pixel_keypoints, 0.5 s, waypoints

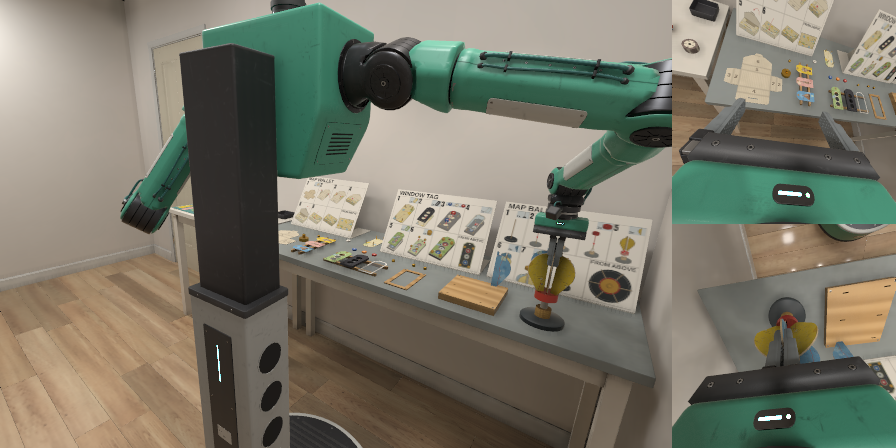R 570 97 869, -2 97 25, -80 -16 57, 2. L -425 -164 1343, 59 47 65, 72 4 -69, 110. Base. Camera 500, 2 -97 -26

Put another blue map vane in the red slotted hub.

R722490503716557506711555501 L370413500 B500500500
